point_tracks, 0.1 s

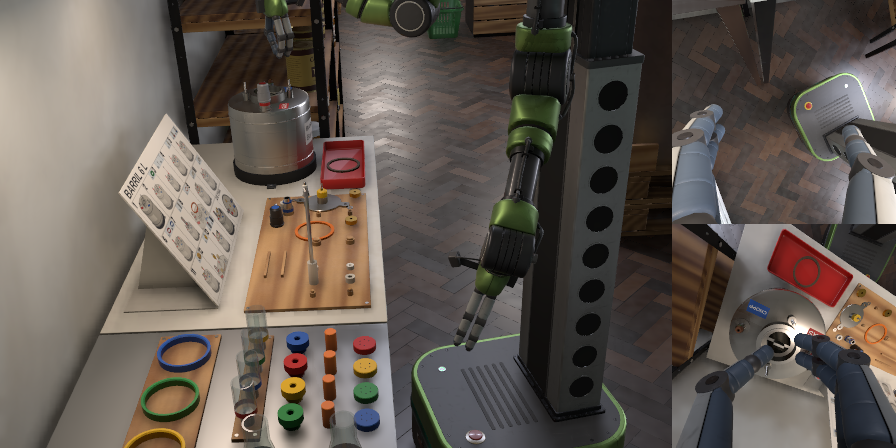R -146 -448 2016, 9 90 42, 51 32 -80, 23, tips 0 -20 145, 12 20 147, -12 19 147. L 259 169 1471, -20 74 65, 35 -56 75, 126, tips 0 75 145, 12 -74 147, -12 -74 147. Base. Camera 868, -6 -88 -47
0: (272.4, 1.3, 1.965)
1: (274.6, 47.7, 2.033)
2: (282.1, 50.2, 1.999)
3: (0.000, -0.020, 0.145)
4: (0.012, 0.020, 0.147)
5: (-0.012, 0.019, 0.147)
10: (494.1, 268.7, 1.394)
11: (481.1, 289.0, 1.526)
12: (464.0, 339.6, 1.417)
13: (0.000, 0.075, 0.145)
14: (0.012, -0.074, 0.147)
15: (-0.012, -0.074, 0.147)
base: (0.000, 0.000, 0.000)

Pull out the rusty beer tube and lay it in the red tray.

0: (264.9, 2.8, 2.023)
1: (267.4, 47.6, 2.093)
2: (273.1, 50.5, 2.058)
3: (0.000, -0.020, 0.146)
4: (0.012, 0.019, 0.147)
